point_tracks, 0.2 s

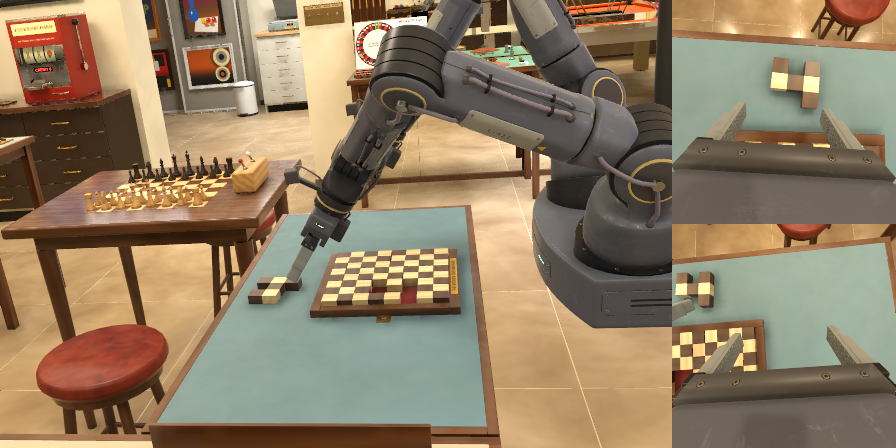R 44 -74 1429, -45 81 37, 14 -35 93, 110. L -64 70 1250, -44 81 39, 18 -35 92, 97. Base. Camera 550, -10 -94 -33
0: (383.1, 138.6, 1.384)
1: (352.2, 197.2, 1.369)
2: (359.4, 178.7, 1.489)
10: (328.7, 207.8, 1.203)
11: (307.1, 248.9, 1.304)
12: (292.5, 274.3, 1.197)
base: (0.000, 0.000, 0.000)

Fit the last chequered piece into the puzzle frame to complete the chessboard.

0: (383.1, 138.6, 1.384)
1: (352.2, 197.3, 1.369)
2: (359.4, 178.7, 1.489)
10: (305.1, 209.6, 1.227)
11: (285.9, 249.6, 1.328)
12: (268.9, 274.6, 1.221)
